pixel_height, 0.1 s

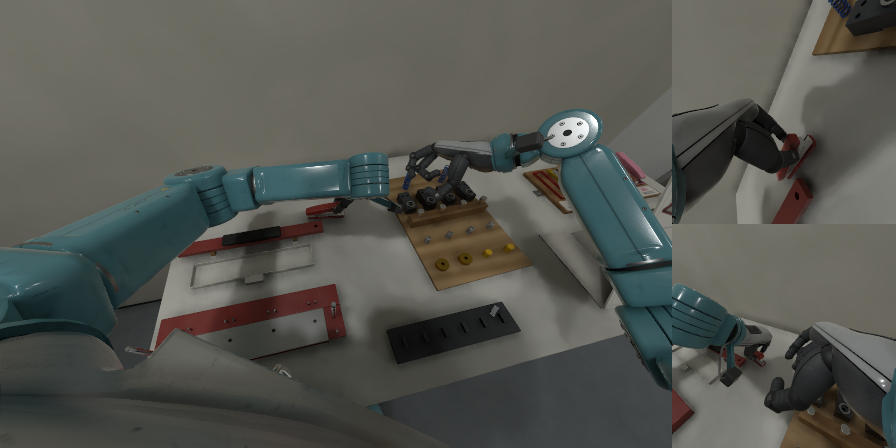R 164 323 334, -62 73 -28, -41 0 91, 22, tips 17 21 106, 17 72 108, 6 44 74. L 0 436 385, -34 94 0, 0 0 -100, 5, tips 16 -32 124, 16 -59 125, 7 -45 63. Base. Camera 489, 0 80 60, 100 0 0

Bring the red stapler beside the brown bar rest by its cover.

R415186166500500500499t500500500i500500500m500500499 L335207041500500500495t502483494i503517493m500500500
